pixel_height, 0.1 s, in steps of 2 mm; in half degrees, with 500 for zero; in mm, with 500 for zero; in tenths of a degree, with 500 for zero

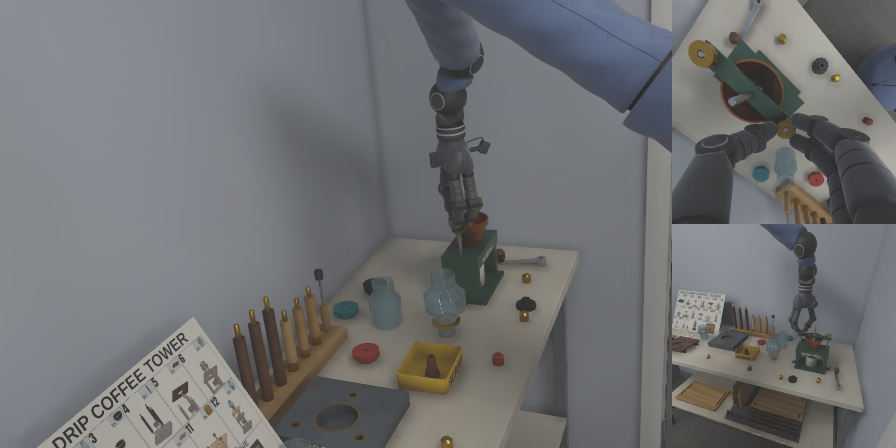R 184 633 1528, 1 100 0, 25 0 -97, 16, tips 0 -20 176, 15 18 177, -15 19 177. Base. Camera 1620, -5 37 93, 99 13 0

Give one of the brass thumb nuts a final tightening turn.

R457216493501542499485t500509497i500495498m500494498 B500500500
